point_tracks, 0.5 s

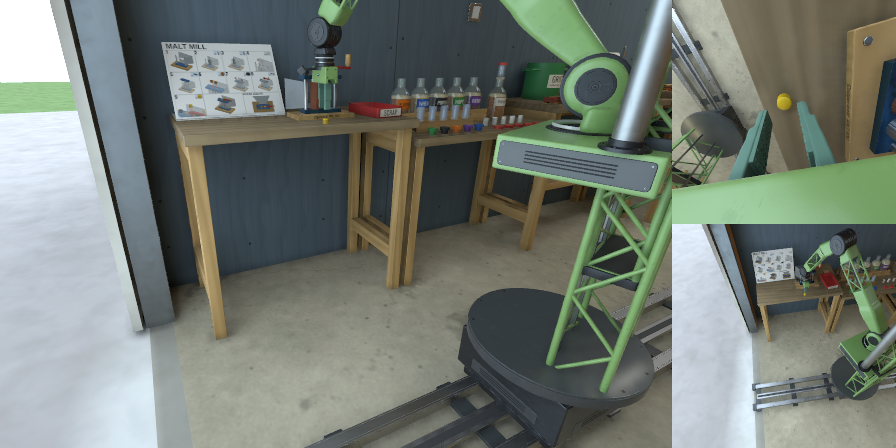R -40 -408 1351, -1 92 40, -44 -36 82, 34. Base. Camera 1018, 1 -92 -40
0: (323.7, 71.6, 1.303)
1: (327.0, 108.9, 1.328)
2: (320.6, 107.2, 1.373)
base: (0.000, 0.000, 0.000)

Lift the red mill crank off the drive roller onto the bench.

0: (323.9, 33.8, 1.282)
1: (327.0, 72.4, 1.307)
2: (320.6, 71.8, 1.351)
